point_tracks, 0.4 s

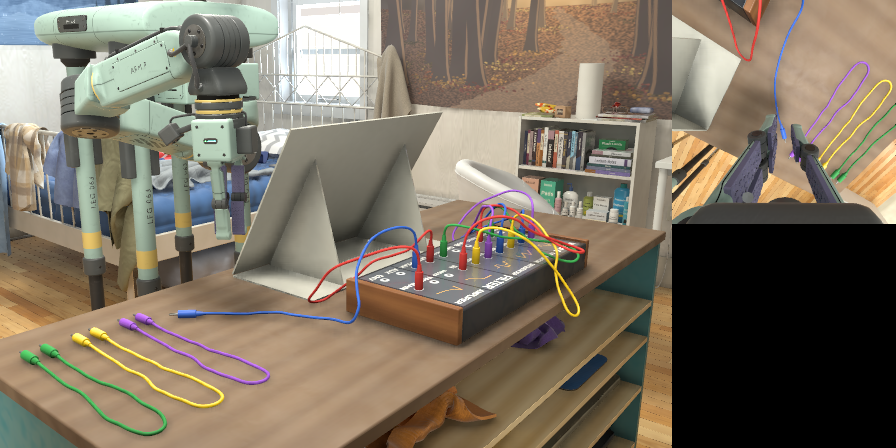R -152 0 924, 3 97 23, -16 23 -96, 18. Base. Camera 368, 0 -97 -24
0: (220.1, 136.9, 0.896)
1: (230.1, 220.1, 0.942)
2: (221.5, 226.5, 0.906)
base: (0.000, 0.000, 0.000)

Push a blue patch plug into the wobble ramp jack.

0: (202.2, 184.3, 0.922)
1: (207.6, 262.5, 0.970)
2: (204.5, 270.7, 0.934)
